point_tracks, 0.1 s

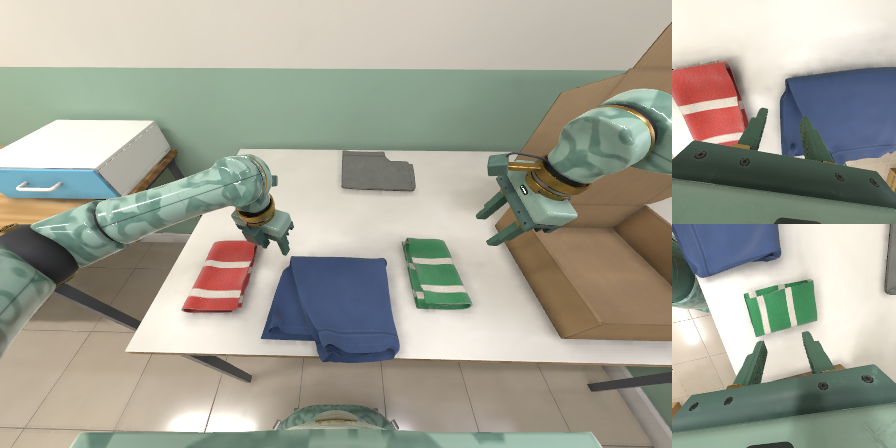R 301 6 438, -13 54 83, 0 -84 54, 50. L -145 53 535, 4 60 80, 93 27 -25, 45. Base. Head 0 49. Camera 566, 0 -66 -75
0: (544.8, 184.3, 0.338)
1: (495.8, 241.9, 0.419)
2: (482.4, 211.4, 0.457)
10: (258.6, 213.0, 0.440)
11: (286.1, 249.2, 0.527)
12: (262.6, 241.1, 0.543)
base: (0.000, 0.000, 0.000)
head: (-0.001, 0.851)

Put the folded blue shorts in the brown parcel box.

0: (518.4, 185.7, 0.356)
1: (478.6, 242.8, 0.433)
2: (466.0, 213.2, 0.474)
10: (262.2, 211.2, 0.447)
11: (288.2, 249.6, 0.530)
12: (266.6, 238.9, 0.552)
